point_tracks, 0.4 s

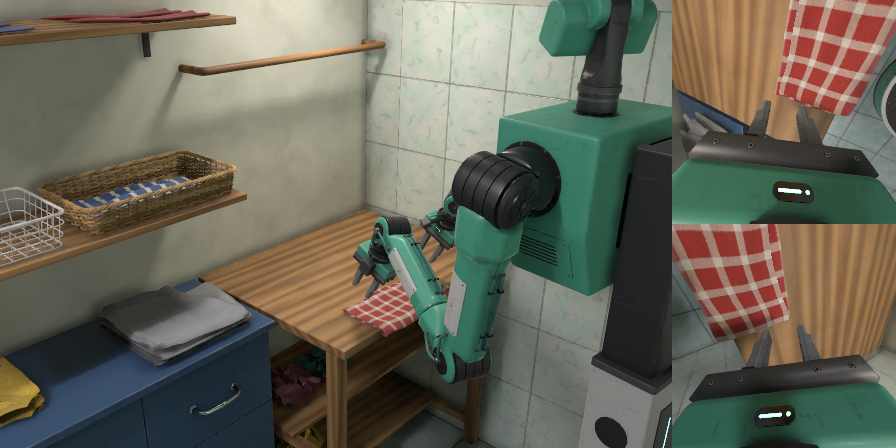R 266 84 1892, -33 71 63, -65 -65 40, 39. L 71 165 1701, -32 72 62, 66 64 -39, 39. Base. Camera 894, 0 -92 -38
0: (444.2, 222.7, 1.817)
1: (433.5, 258.6, 1.881)
2: (419.3, 245.2, 1.904)
10: (378.7, 254.7, 1.626)
11: (369.9, 293.7, 1.689)
12: (354.7, 278.5, 1.712)
base: (0.000, 0.000, 0.000)

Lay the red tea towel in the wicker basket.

0: (465.8, 236.5, 1.780)
1: (446.1, 266.7, 1.857)
2: (433.1, 248.1, 1.872)
10: (401.2, 270.2, 1.588)
11: (383.0, 303.0, 1.665)
12: (368.6, 282.3, 1.680)
